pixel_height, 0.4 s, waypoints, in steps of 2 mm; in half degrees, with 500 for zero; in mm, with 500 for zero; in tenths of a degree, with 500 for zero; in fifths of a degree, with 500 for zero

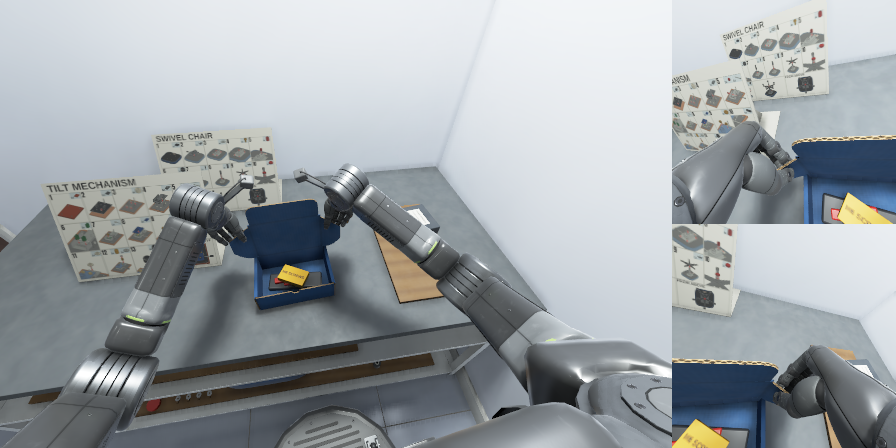R -22 505 502, -28 96 -6, 23 13 96, 0, tips 15 37 125, 20 50 125, 3 50 126, -13 49 122, -27 49 109. L -253 506 450, 28 96 6, 62 -13 -77, 0, tips 14 -37 124, 20 -50 125, 4 -52 125, -13 -52 122, -27 -49 110. Base. Head -14 45. Camera 1442, 0 71 70, 100 0 0

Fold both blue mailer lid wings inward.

R325226467495548511501t502519493i499491496m501493497r500498499l500500500 L243239467500452487500t503483494i500508497m500504499r501504499l500500500 B500500500
